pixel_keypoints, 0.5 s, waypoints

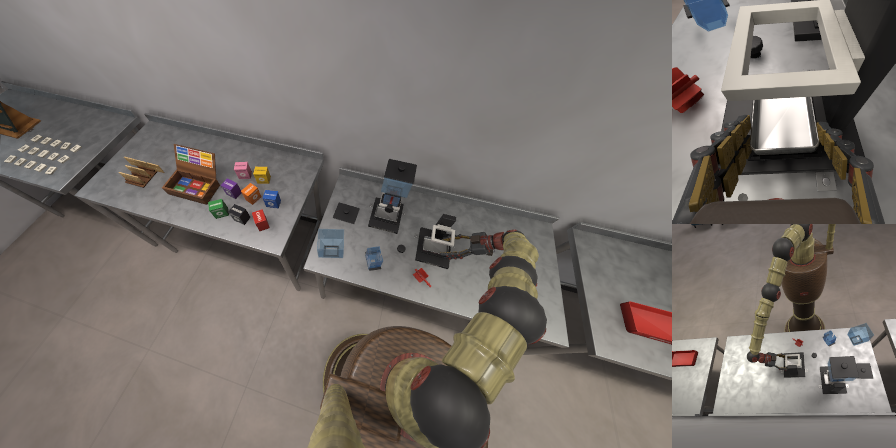R 542 114 1217, -69 17 70, 29 -82 49, 79. Base. Camera 1930, 0 -49 -87

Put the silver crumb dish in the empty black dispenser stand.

R635529501608548498609518503 B500500500
